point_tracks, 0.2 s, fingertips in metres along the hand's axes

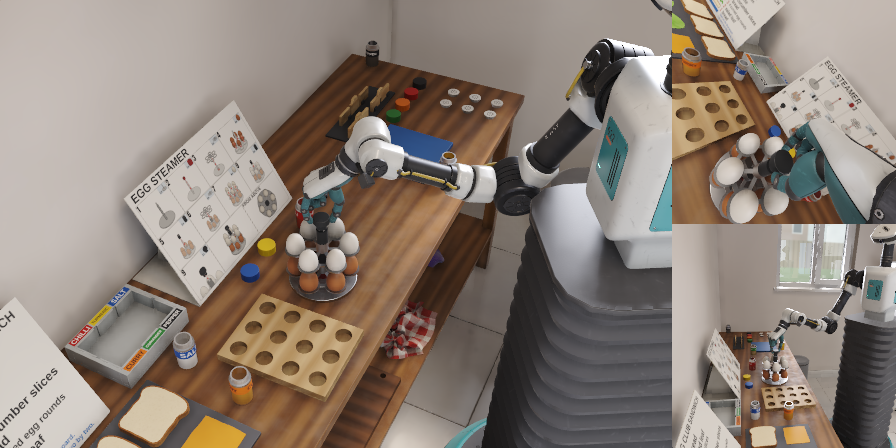R -30 -12 1629, 1 74 67, -100 5 -4, 18, tips 14 26 124, 15 72 125, 6 45 62, -10 43 56, -22 41 51. Base. Camera 1268, -1 -74 -67
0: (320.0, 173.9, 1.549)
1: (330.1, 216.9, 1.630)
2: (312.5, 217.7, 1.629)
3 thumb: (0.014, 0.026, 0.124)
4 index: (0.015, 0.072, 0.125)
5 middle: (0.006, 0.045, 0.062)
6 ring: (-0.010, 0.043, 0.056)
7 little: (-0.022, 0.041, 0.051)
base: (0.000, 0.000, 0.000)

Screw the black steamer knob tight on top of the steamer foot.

0: (320.1, 174.6, 1.549)
1: (326.7, 217.8, 1.630)
2: (316.1, 218.3, 1.629)
3 thumb: (0.017, 0.037, 0.122)
4 index: (0.017, 0.056, 0.122)
6 ring: (-0.010, 0.044, 0.055)
7 little: (-0.021, 0.041, 0.051)
